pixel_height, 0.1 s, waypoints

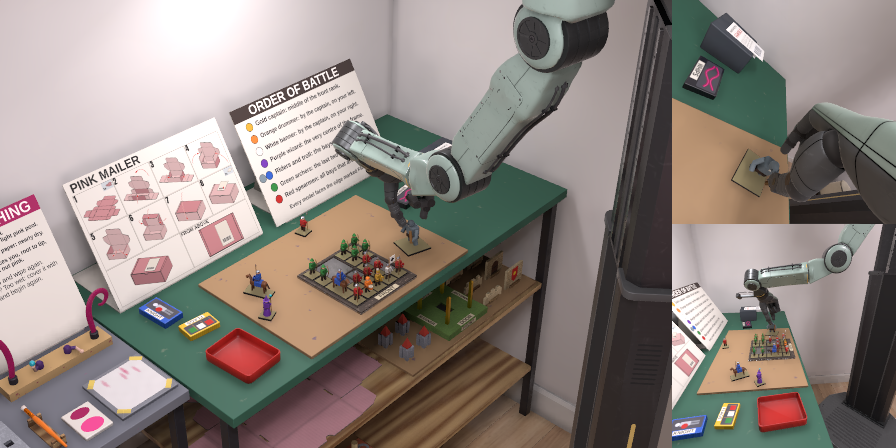R 165 1274 1961, 16 97 -15, 89 -8 44, 21, tips 19 28 148, 20 84 150, 8 52 89, -13 48 80. Base. Camera 1370, -1 55 83, 100 1 0

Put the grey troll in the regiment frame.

R411223071500498501499t500500500i500499500m500500500r500500500 B500500500
